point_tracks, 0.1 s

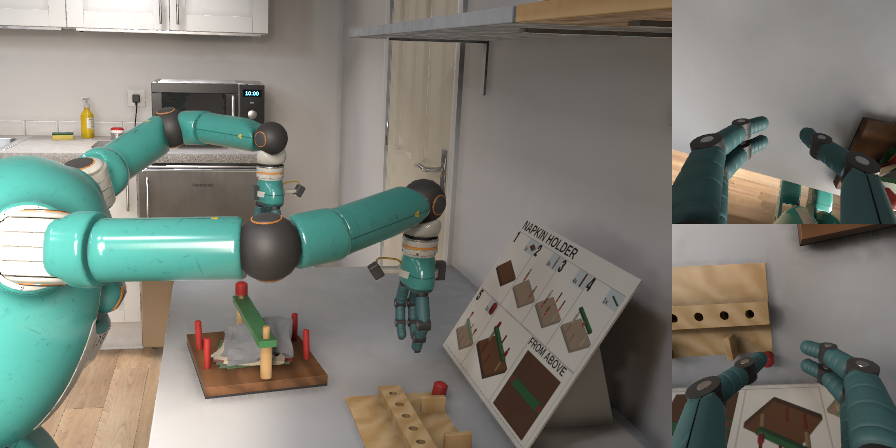R 129 190 1278, -5 97 25, -18 -25 95, 36, tips 0 -27 145, 12 26 146, -12 26 147. L -148 44 1680, -4 97 22, 44 21 -87, 34, tips 0 26 146, 12 -25 147, -12 -25 146. Base. Camera 559, 3 -98 -22
0: (417.1, 267.6, 1.248)
1: (416.3, 342.1, 1.251)
2: (407.3, 329.0, 1.305)
3: (0.000, -0.027, 0.145)
4: (0.012, 0.026, 0.146)
5: (-0.012, 0.026, 0.147)
10: (269.1, 189.6, 1.653)
11: (272.6, 245.8, 1.656)
12: (263.8, 240.0, 1.703)
13: (0.000, 0.026, 0.146)
14: (0.012, -0.025, 0.147)
15: (-0.012, -0.025, 0.146)
base: (0.000, 0.000, 0.000)

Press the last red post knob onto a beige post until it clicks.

0: (432.6, 276.3, 1.237)
1: (432.3, 351.4, 1.240)
2: (422.6, 338.0, 1.293)
10: (269.2, 189.7, 1.654)
11: (272.7, 245.9, 1.656)
12: (263.9, 240.1, 1.704)
13: (0.000, 0.026, 0.145)
